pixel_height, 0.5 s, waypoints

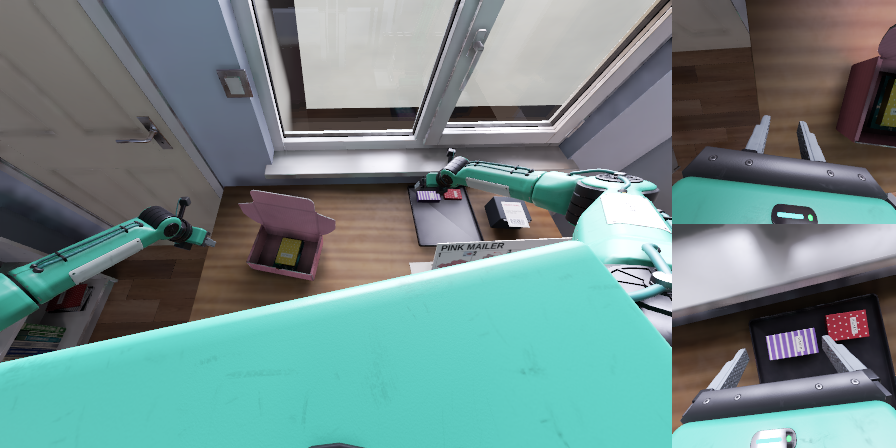R 393 775 616, 1 91 41, 100 0 -2, 108. L -449 741 351, 5 98 20, 98 0 -22, 40. Base. Head -12 60. Camera 863, 0 87 50, 100 0 0

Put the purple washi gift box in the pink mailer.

R431189073501500500500 L204241122500500500500 B500500500
